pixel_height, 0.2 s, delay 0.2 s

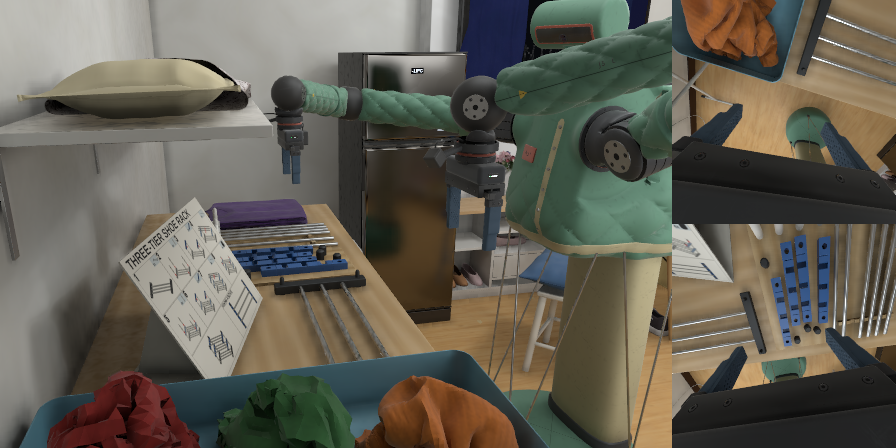R -120 305 1412, 0 100 0, -28 0 96, 110. L 223 287 870, 0 100 0, -28 0 96, 110. Base. Camera 590, 0 30 95, 100 1 0

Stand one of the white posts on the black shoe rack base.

R290173285 L469230303 B501553500
